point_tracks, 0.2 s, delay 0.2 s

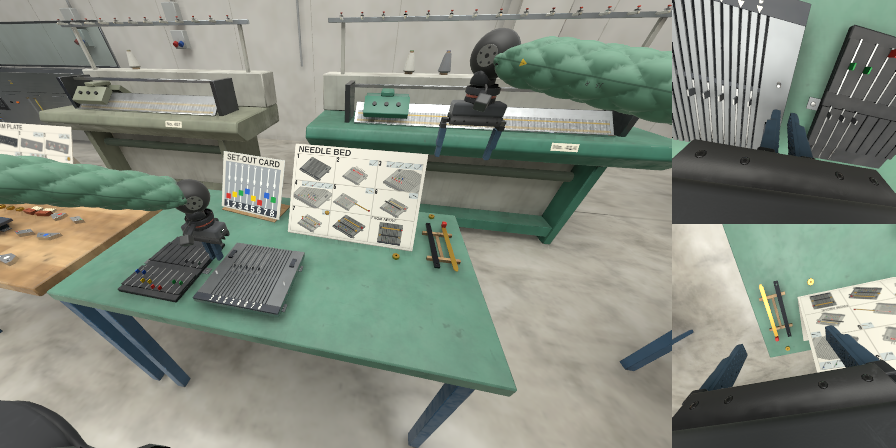R 331 -187 613, 0 80 60, -98 -12 16, 110. L -370 96 720, 0 80 60, -98 -12 16, 12. Base. Head 12 37. Camera 590, 0 -80 -60
0: (477.7, 101.2, 0.540)
1: (487.8, 153.8, 0.602)
2: (435.0, 150.3, 0.623)
10: (201.8, 223.2, 0.647)
11: (210.7, 253.5, 0.722)
12: (219.9, 255.0, 0.717)
base: (0.000, 0.000, 0.000)
head: (0.202, 0.639)

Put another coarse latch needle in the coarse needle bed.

0: (477.9, 101.1, 0.540)
1: (487.9, 153.8, 0.602)
2: (435.1, 150.2, 0.623)
10: (172.1, 220.0, 0.666)
11: (183.5, 249.8, 0.741)
12: (192.4, 251.2, 0.736)
